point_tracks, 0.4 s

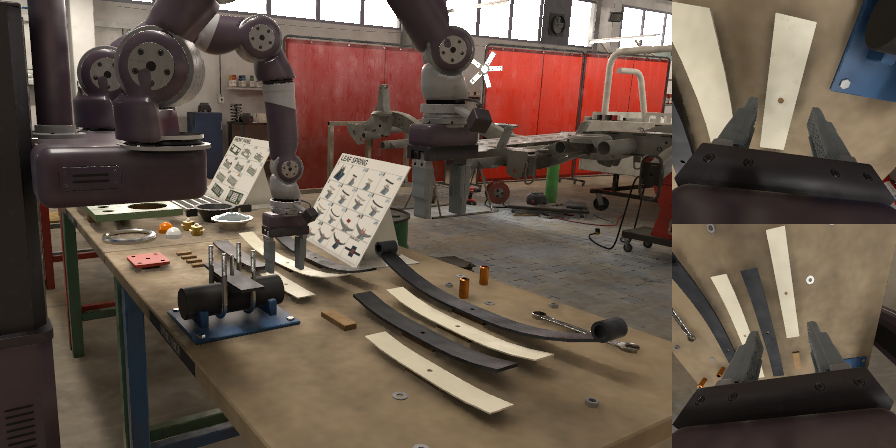R 155 -25 873, -1 98 21, -85 10 -52, 58. L -116 94 1333, -3 98 20, -86 8 -51, 64. Base. Camera 425, 2 -98 -20
0: (443.1, 124.9, 0.848)
1: (458.6, 204.3, 0.894)
2: (418.9, 208.9, 0.853)
10: (284.7, 212.5, 1.309)
11: (266.9, 266.4, 1.312)
12: (300.2, 262.3, 1.355)
base: (0.000, 0.000, 0.000)

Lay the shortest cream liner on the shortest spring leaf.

0: (442.8, 124.9, 0.849)
1: (458.3, 204.2, 0.894)
2: (418.6, 208.9, 0.854)
10: (284.6, 213.8, 1.311)
11: (266.9, 267.7, 1.313)
12: (300.1, 263.5, 1.356)
